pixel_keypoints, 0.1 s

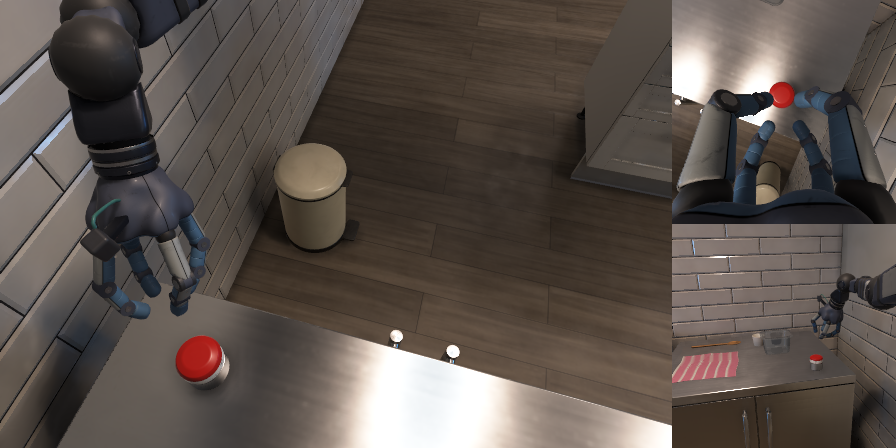R -195 79 501, 6 89 45, -75 -26 61, 39, tips 0 -28 146, 27 0 147, 0 27 147, -28 0 146. Base. Camera 643, -2 -55 -83

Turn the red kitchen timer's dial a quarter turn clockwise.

R308474535349628529321598533t500500500i500500500m500500500r500500500 B500500500
